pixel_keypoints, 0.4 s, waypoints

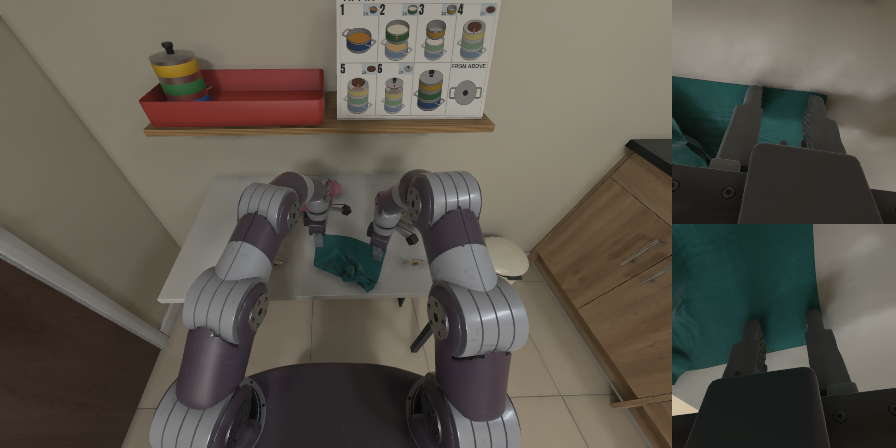R 141 93 823, 1 66 75, 42 -68 60, 34. L -55 51 861, 0 67 75, 8 -74 66, 34. Base. Head 0 48. Camera 689, 0 -67 -74

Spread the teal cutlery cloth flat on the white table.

R547507504 L481485503484513503482531503
